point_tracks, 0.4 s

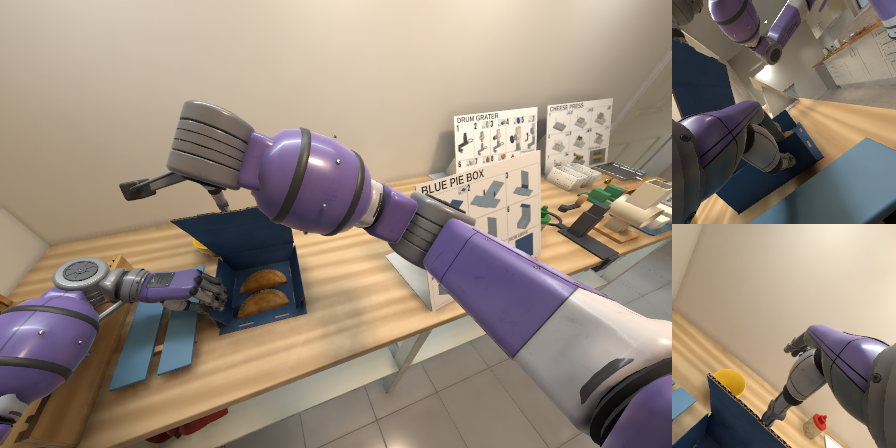R -225 -72 423, -21 44 87, -45 -84 31, 96, tips 15 -11 124, 21 103 125, 4 106 125, -13 107 122. L -264 182 495, 49 60 63, -86 47 22, 6, tips 16 -34 124, 20 -55 126, 5 -54 126, -12 -53 122. Base. Camera 508, 0 -75 -66
0: (195.1, 135.2, 0.319)
1: (225.1, 210.0, 0.405)
2: (207.7, 161.8, 0.441)
3: (0.015, -0.011, 0.124)
4: (0.021, 0.103, 0.125)
5: (0.004, 0.106, 0.125)
6: (-0.013, 0.107, 0.122)
10: (162.1, 282.0, 0.419)
11: (211.0, 307.8, 0.497)
12: (219.6, 303.3, 0.492)
13: (0.016, -0.034, 0.124)
14: (0.020, -0.055, 0.126)
15: (0.005, -0.054, 0.126)
16: (-0.012, -0.053, 0.122)
base: (0.000, 0.000, 0.000)

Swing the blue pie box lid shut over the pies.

0: (197.2, 176.7, 0.302)
1: (228.3, 245.9, 0.388)
2: (210.0, 192.9, 0.425)
3: (0.015, -0.014, 0.123)
4: (0.021, 0.106, 0.125)
10: (162.3, 282.3, 0.419)
11: (212.2, 307.5, 0.497)
12: (218.8, 304.0, 0.493)
13: (0.017, -0.066, 0.109)
14: (0.019, -0.033, 0.116)
15: (0.005, -0.044, 0.121)
16: (-0.012, -0.049, 0.120)
